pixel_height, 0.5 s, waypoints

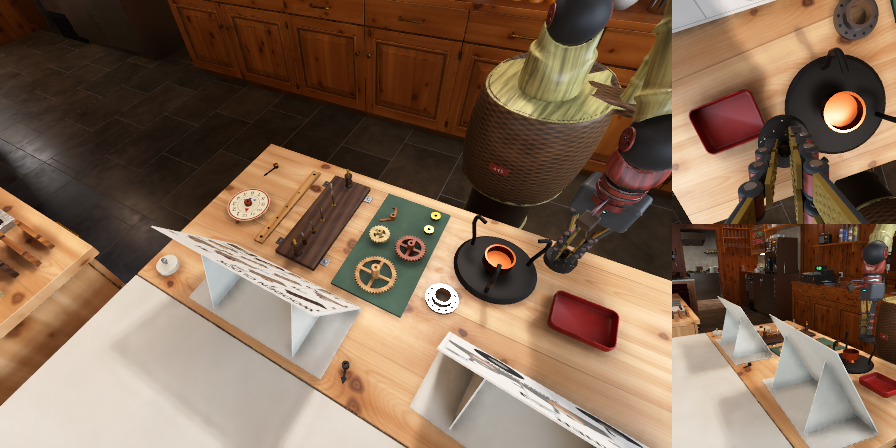R 423 617 390, 0 100 1, -65 -1 76, 11. Base. Camera 810, -6 78 62, 100 8 0

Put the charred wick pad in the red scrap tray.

R606293135500484499490 B500500500
